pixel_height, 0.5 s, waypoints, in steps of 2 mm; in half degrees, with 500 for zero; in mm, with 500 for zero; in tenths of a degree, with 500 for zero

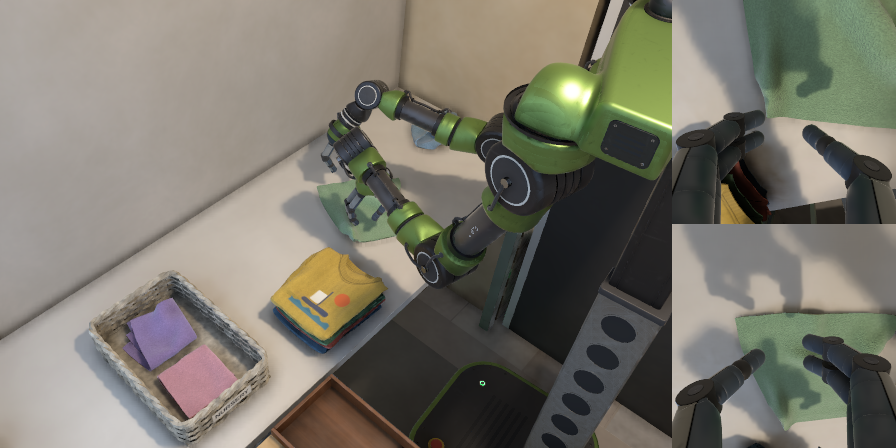R 31 1141 1335, 0 100 0, 98 0 21, 36, tips 0 -27 146, 12 26 147, -12 26 147. L 86 1147 1145, -14 99 -4, 96 15 25, 37, tips 0 27 146, 12 -27 147, -12 -27 147. Base. Camera 2050, 1 72 70, 100 -1 0

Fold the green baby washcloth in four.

R360181425500509498501t500499500i500501500m500501500 L382224425504492485501t500501500i500501500m500501500 B500500500
